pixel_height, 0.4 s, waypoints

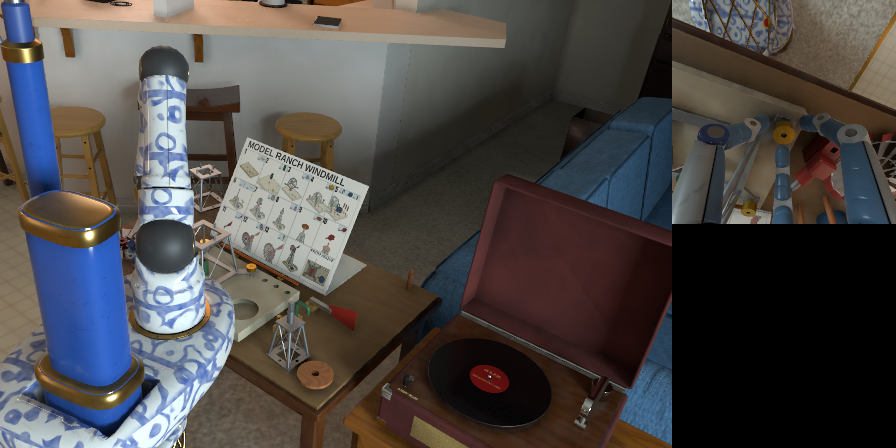R -381 952 1342, -1 100 -1, -70 0 72, 40, tips 0 -28 147, 25 14 146, -25 12 147. Base. Camera 1009, 4 51 86, 100 -8 0

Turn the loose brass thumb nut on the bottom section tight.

R148264056500500500499t500501500i500500500m501501499 B500500500
